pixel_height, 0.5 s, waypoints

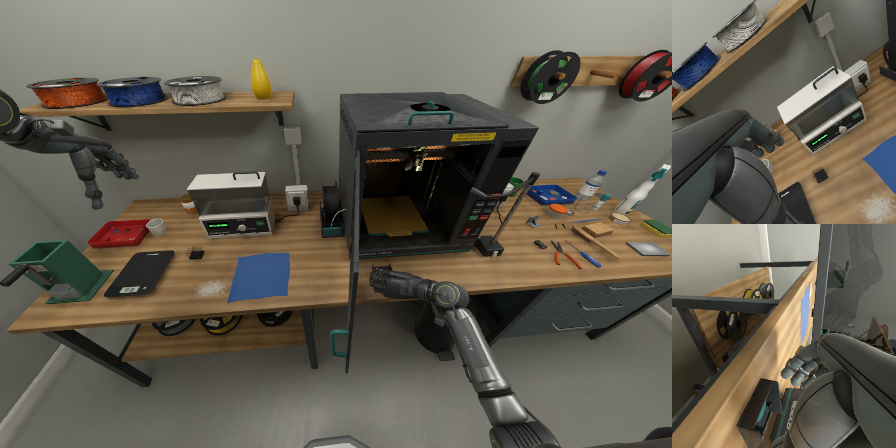R 195 721 512, -8 60 80, -100 0 -10, 83, tips 18 6 148, 25 106 149, 5 106 149, -15 108 145, -33 108 129. L -552 309 499, 0 100 0, 9 0 -100, 114, tips 18 13 147, 25 -124 148, 5 -124 149, -15 -125 145, -33 -123 122. Camera 769, 0 65 76, 100 0 0

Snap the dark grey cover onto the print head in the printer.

R384278019500500500501t500499500i500501500m500500500r500500500l500500500 L114186460500500500500
